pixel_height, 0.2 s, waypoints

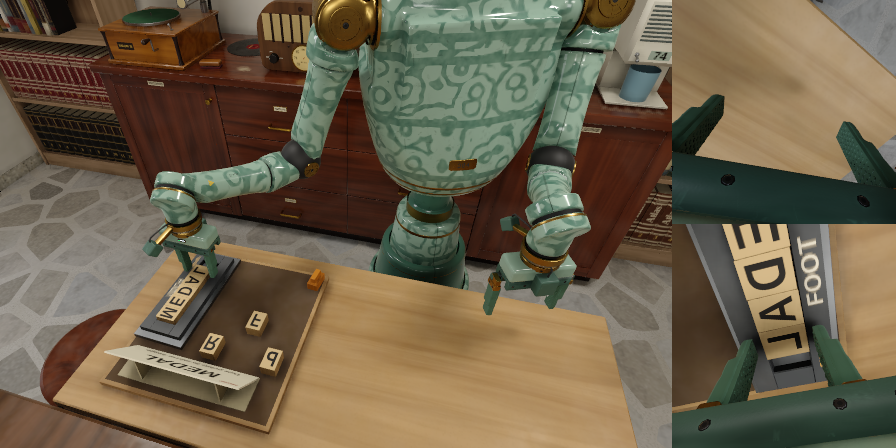R -315 672 628, -1 100 0, -95 -1 30, 55. L 331 624 482, 0 100 0, 99 0 11, 110. Camera 725, -1 66 75, 100 2 0

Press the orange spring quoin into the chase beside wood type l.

R201262069499494500500 L519303101
